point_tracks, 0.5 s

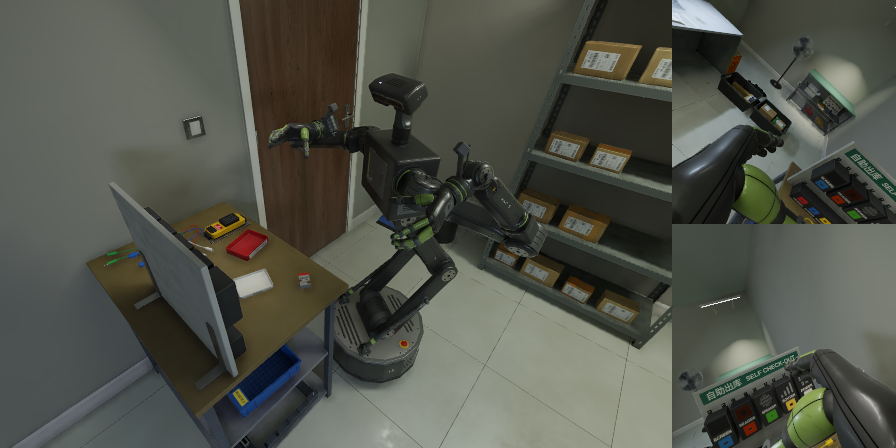R -152 -249 1060, -19 83 -52, -91 -35 -23, 96, tips 15 -12 123, 21 106 124, 4 106 125, -13 107 122, -28 104 102. L 136 -13 751, -94 18 29, 6 -76 65, 96, tips 15 12 123, 21 -106 124, 4 -106 125, -13 -107 122, -28 -104 102. Base. Camera 909, 3 -80 -60
0: (297.9, 122.4, 1.123)
1: (305.1, 154.0, 1.073)
2: (271.8, 139.6, 1.047)
3: (0.015, -0.012, 0.123)
4: (0.021, 0.106, 0.124)
5: (0.004, 0.106, 0.125)
6: (-0.013, 0.107, 0.122)
7: (-0.028, 0.104, 0.102)
10: (447.8, 207.5, 0.716)
11: (392.4, 199.6, 0.788)
12: (395.4, 237.0, 0.713)
13: (0.015, 0.012, 0.123)
14: (0.021, -0.106, 0.124)
15: (0.004, -0.106, 0.125)
16: (-0.013, -0.107, 0.122)
17: (-0.028, -0.104, 0.102)
base: (0.000, 0.000, 0.000)

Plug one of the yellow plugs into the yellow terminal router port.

0: (297.4, 122.4, 1.124)
1: (304.6, 154.0, 1.075)
2: (271.3, 139.6, 1.048)
10: (446.8, 207.1, 0.716)
11: (391.6, 199.3, 0.789)
12: (394.4, 236.6, 0.714)
base: (0.077, -0.097, 0.176)
